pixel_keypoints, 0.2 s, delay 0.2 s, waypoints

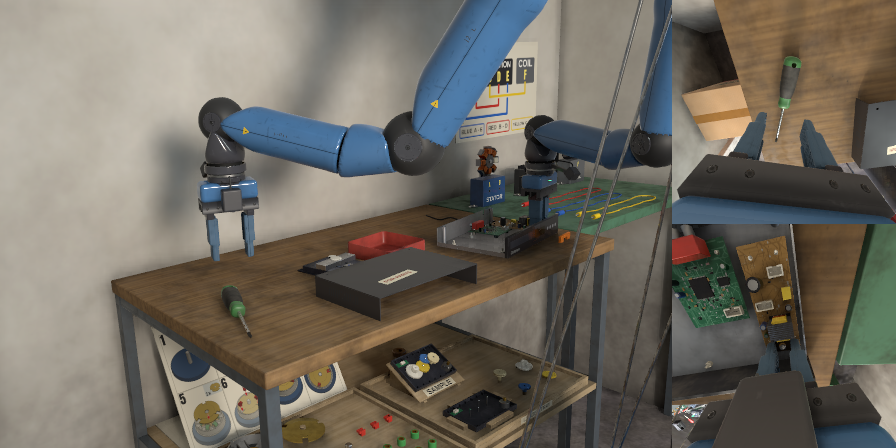R 492 -2 1582, 5 97 24, 66 -21 72, 20. L -179 46 1125, 4 97 24, 94 -12 31, 48. Base. Camera 427, -4 -97 -24

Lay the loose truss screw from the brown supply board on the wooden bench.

R701425500697499503702496497 L391436500 B500500500
